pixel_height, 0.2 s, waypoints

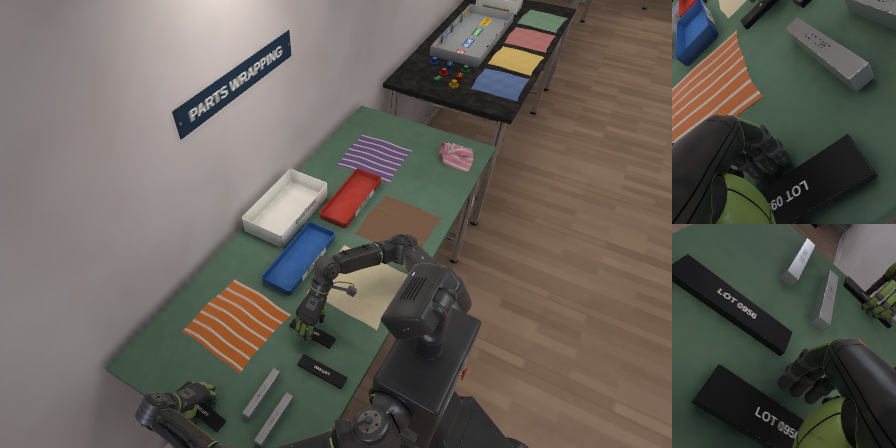R -86 1374 825, 0 100 0, -53 0 -85, 60, tips 15 9 124, 21 84 126, 4 85 125, -12 85 122, -27 83 111. L -407 1392 567, 0 100 -1, -57 0 -82, 60, tips 15 -9 125, 21 -84 126, 4 -85 125, -12 -85 122, -27 -87 109. Base. Camera 1407, -1 73 69, 100 1 0

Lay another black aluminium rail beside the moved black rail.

R314328030500500500501t500500500i500500500m500500500r500500500l499503499 L202409015t500500500i500500500m500500500r500500500 B500500500
